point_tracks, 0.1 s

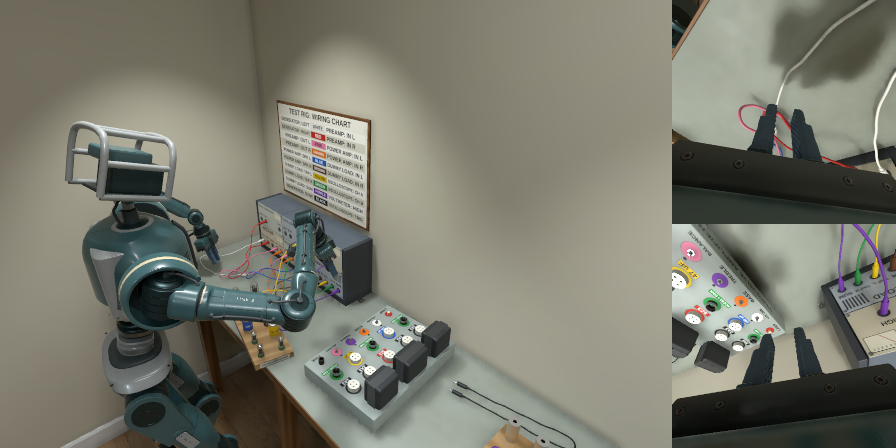R -15 148 1322, 35 75 55, -46 -38 81, 25. L -520 153 1757, 29 87 39, 21 -45 87, 19. Base. Camera 1779, -2 -90 -44
0: (316.5, 241.8, 1.255)
1: (333.6, 272.0, 1.304)
2: (327.4, 265.5, 1.339)
10: (203.0, 234.5, 1.711)
11: (216.7, 256.2, 1.774)
12: (212.6, 260.9, 1.741)
base: (0.000, 0.000, 0.000)

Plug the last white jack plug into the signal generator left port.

10: (203.1, 235.7, 1.713)
11: (217.0, 257.3, 1.775)
12: (212.8, 262.0, 1.742)
